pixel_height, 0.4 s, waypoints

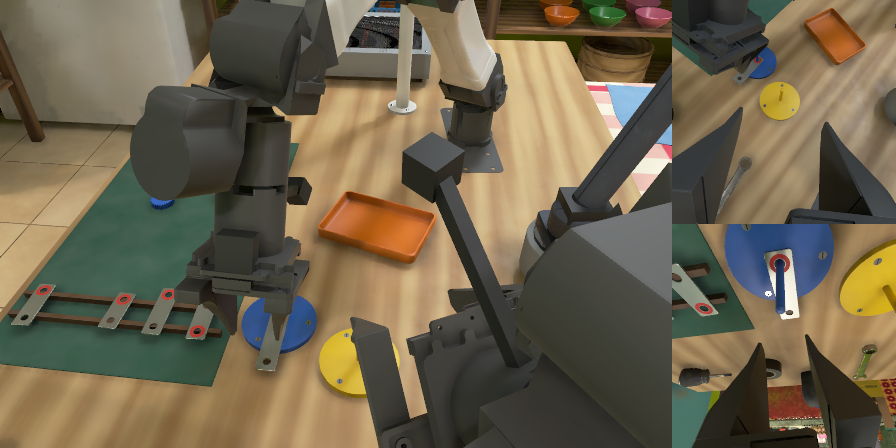R -85 395 333, -11 90 -42, 99 6 -11, 40. L 44 290 254, -30 67 68, 93 5 36, 75. Camera 451, -2 64 77, 100 3 0

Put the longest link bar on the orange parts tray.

R269350015496502494500
